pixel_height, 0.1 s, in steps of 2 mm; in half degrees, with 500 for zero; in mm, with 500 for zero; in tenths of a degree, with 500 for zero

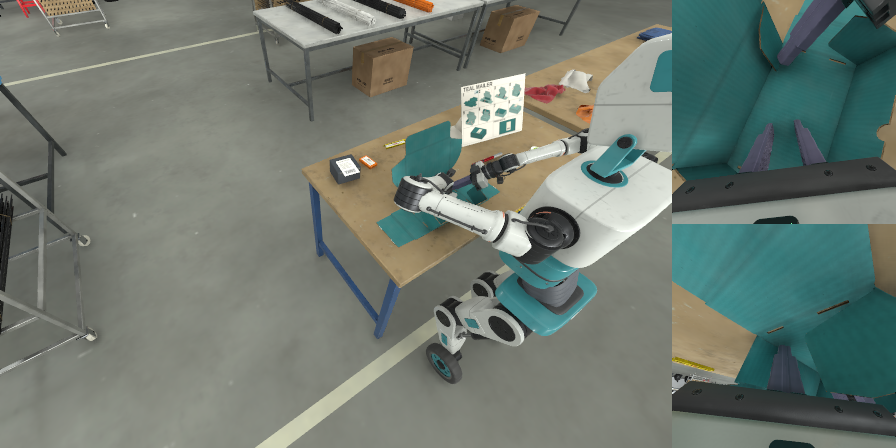R 518 917 951, -68 71 17, -24 0 -97, 0. L 430 923 841, 22 90 38, 87 0 -49, 38. Base. Camera 1721, -1 78 63, 100 1 0

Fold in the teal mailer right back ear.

R451188401500498500500 L432208391498500500501 B500500500
